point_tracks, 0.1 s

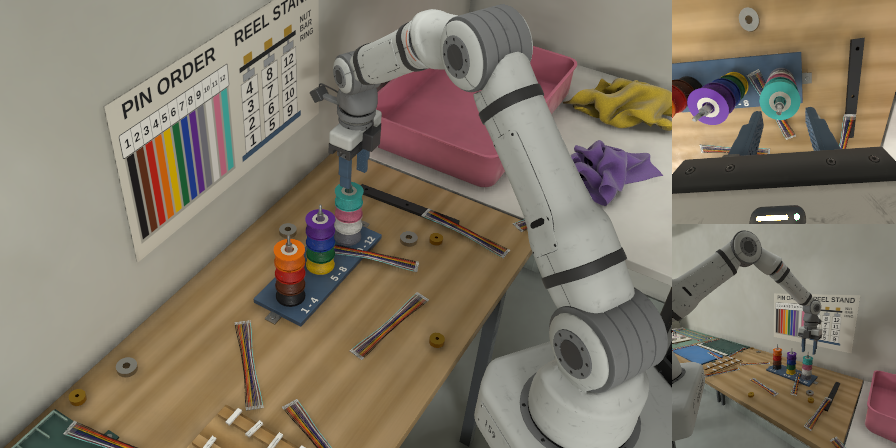R 34 -97 1528, -2 75 67, 54 -55 63, 49. Base. Camera 1896, 1 -75 -66
0: (355.0, 120.2, 1.448)
1: (343.2, 181.9, 1.506)
2: (362.4, 163.2, 1.550)
base: (0.000, 0.000, 0.000)

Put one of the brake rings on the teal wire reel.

0: (374.3, 128.5, 1.461)
1: (361.9, 189.3, 1.519)
2: (380.3, 170.9, 1.562)
